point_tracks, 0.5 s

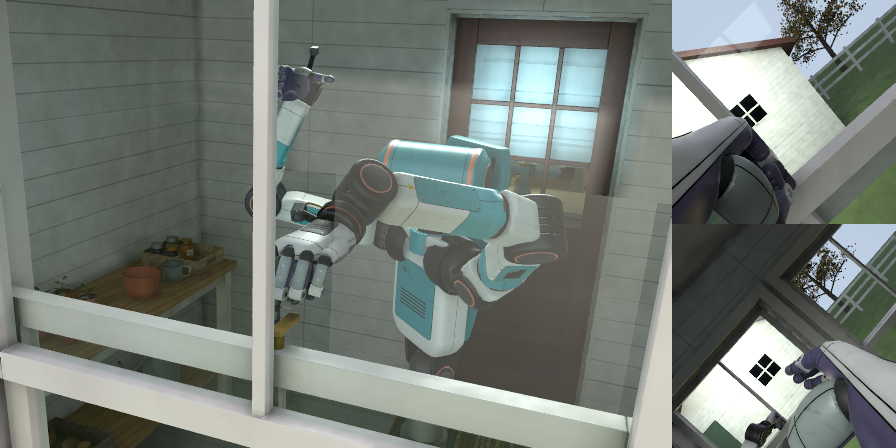R -64 -315 1349, 52 19 -83, -85 -1 -53, 93, tips 15 -10 122, 21 103 119, 4 105 123, -13 105 119, -28 101 98. L -69 111 747, -27 95 -16, 40 26 88, 0, tips 22 -45 80, 18 -49 119, 6 -36 87, -9 -31 78, -20 -32 71. Camera 1890, 4 -96 -28
0: (279.7, 74.9, 1.449)
1: (327.5, 78.1, 1.379)
2: (280.9, 71.3, 1.319)
3: (0.015, -0.010, 0.122)
4: (0.021, 0.103, 0.119)
5: (0.004, 0.105, 0.123)
6: (-0.013, 0.105, 0.119)
7: (-0.028, 0.101, 0.098)
10: (304.8, 220.2, 0.766)
11: (280.5, 318.3, 0.755)
12: (272.3, 316.1, 0.738)
13: (0.022, -0.045, 0.080)
14: (0.018, -0.049, 0.119)
15: (0.006, -0.036, 0.087)
16: (-0.009, -0.031, 0.078)
17: (-0.020, -0.032, 0.071)

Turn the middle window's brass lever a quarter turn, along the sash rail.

0: (279.6, 74.9, 1.449)
1: (327.4, 78.2, 1.379)
2: (280.7, 71.3, 1.319)
10: (332.8, 225.5, 0.750)
11: (308.7, 325.8, 0.740)
12: (300.9, 323.7, 0.723)
13: (0.021, -0.045, 0.080)
15: (0.007, -0.036, 0.087)
